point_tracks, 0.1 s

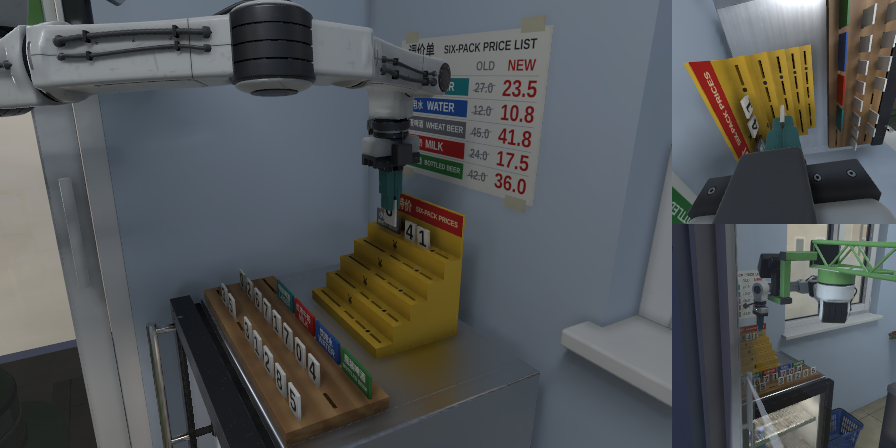R 102 -41 905, 3 95 31, -89 17 -42, 4. Base. Camera 492, -1 -95 -30
0: (389.9, 137.0, 0.868)
1: (394.8, 200.3, 0.910)
2: (384.1, 202.2, 0.900)
base: (0.000, 0.000, 0.000)

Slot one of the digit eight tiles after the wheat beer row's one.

0: (419.4, 131.8, 0.850)
1: (422.7, 196.7, 0.892)
2: (413.8, 198.4, 0.884)
